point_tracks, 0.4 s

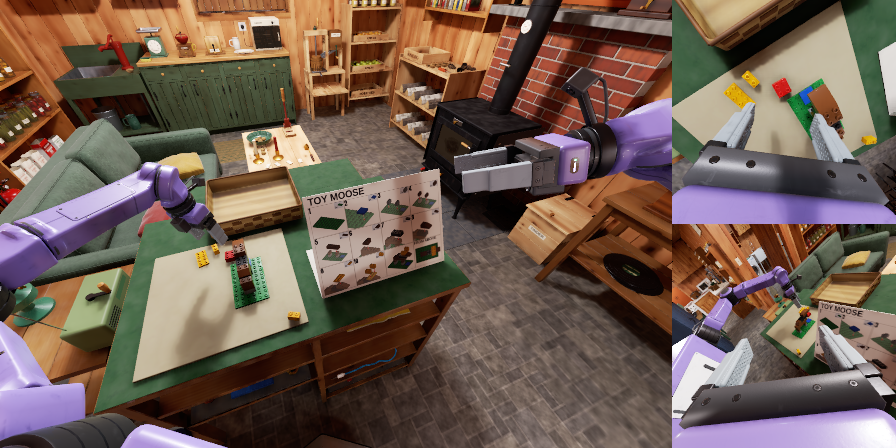R 197 -79 378, -92 10 37, 30 -42 86, 94. L -363 36 727, 16 63 76, 93 16 -33, 78. Base. Camera 1522, 0 -71 -70
0: (567.1, 154.7, 0.334)
1: (472.4, 181.2, 0.329)
2: (461.1, 162.5, 0.427)
10: (183.6, 207.4, 0.636)
11: (222.7, 238.6, 0.710)
12: (196.7, 232.7, 0.743)
base: (0.000, 0.000, 0.000)

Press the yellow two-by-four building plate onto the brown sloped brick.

0: (567.5, 154.8, 0.334)
1: (472.8, 181.4, 0.329)
2: (461.4, 162.6, 0.427)
10: (163.7, 220.9, 0.679)
11: (200.7, 252.8, 0.743)
12: (191.9, 232.6, 0.805)
